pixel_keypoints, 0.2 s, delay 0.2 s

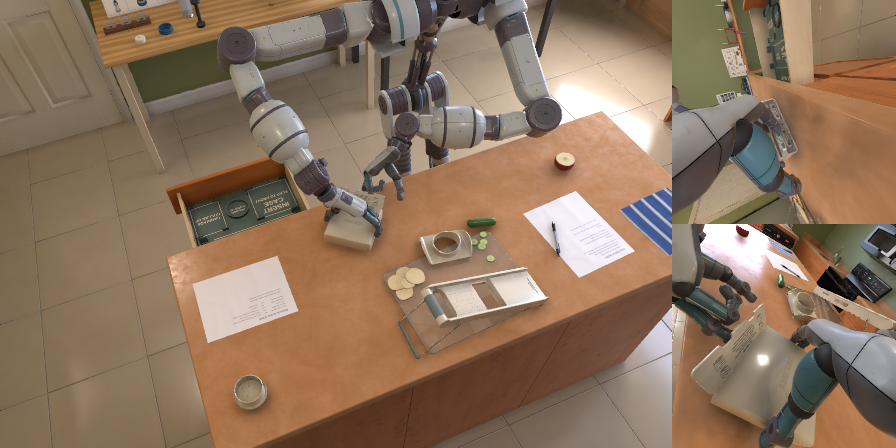R 55 2 1838, 4 60 80, 96 21 -21, 119, tips 22 -29 144, 28 144 145, 4 143 147. L 159 -85 1890, 16 98 -14, 98 -17 -13, 61, tips 21 -5 153, 20 -117 154, 8 -54 93. Base. Camera 1681, -5 -60 -79

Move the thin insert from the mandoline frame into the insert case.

R515465501497494500534505502t496519507i502483506m503487503 L539415495556464496536470494t500500500i501514502m500500500 B500500500
